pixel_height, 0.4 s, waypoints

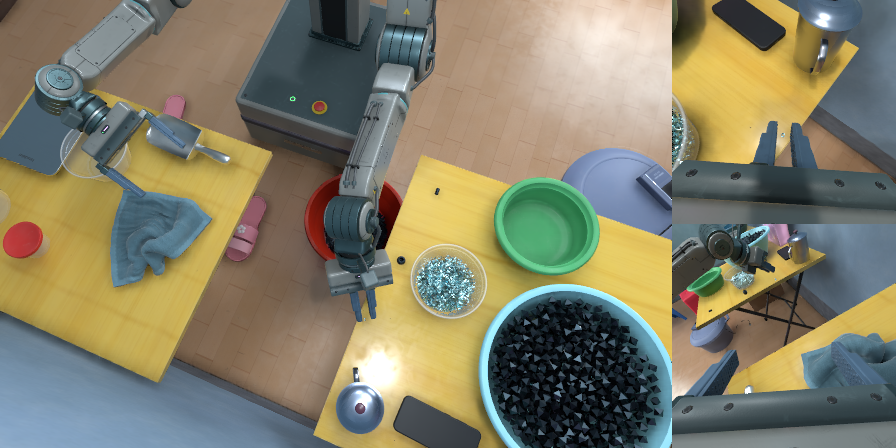R -360 771 371, 72 48 -50, -66 25 -71, 110. L 27 863 110, 13 76 -63, -98 0 -20, 15. Camera 919, -3 95 31, 100 3 0

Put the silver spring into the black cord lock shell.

R158166147500500500500 L364317023
